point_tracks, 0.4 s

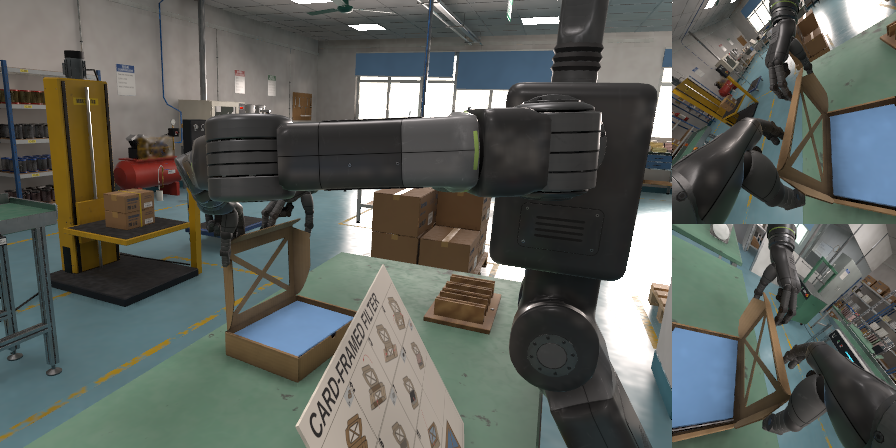R -111 16 1125, -15 98 15, -87 -6 -50, 81, tips 15 -1 124, 24 94 125, 7 94 125, -10 40 66, -21 39 59. L -212 52 964, -3 93 36, -3 35 -93, 80, tips 15 1 124, 24 -94 125, 6 -94 125, -10 -40 66, -21 -39 60. Base. Camera 502, 4 -97 -23
0: (295.1, 179.6, 1.107)
1: (307.0, 230.8, 1.150)
2: (268.1, 228.7, 1.100)
3: (0.015, -0.001, 0.124)
4: (0.024, 0.094, 0.125)
5: (0.007, 0.094, 0.125)
6: (-0.010, 0.040, 0.066)
7: (-0.021, 0.039, 0.059)
10: (227.6, 192.1, 0.921)
11: (224.7, 259.2, 0.917)
12: (236.3, 239.2, 1.011)
13: (0.015, 0.001, 0.124)
14: (0.024, -0.094, 0.125)
15: (0.006, -0.094, 0.125)
16: (-0.010, -0.040, 0.066)
17: (-0.021, -0.039, 0.060)
base: (0.000, 0.000, 0.000)

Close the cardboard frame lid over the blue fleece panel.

0: (301.5, 183.8, 1.091)
1: (310.7, 236.4, 1.131)
2: (272.4, 232.6, 1.079)
3: (0.015, 0.000, 0.124)
5: (0.007, 0.095, 0.125)
7: (-0.021, 0.039, 0.060)
10: (239.5, 196.3, 0.917)
11: (237.6, 263.4, 0.920)
12: (248.7, 240.8, 1.011)
13: (0.015, 0.000, 0.124)
16: (-0.010, -0.040, 0.065)
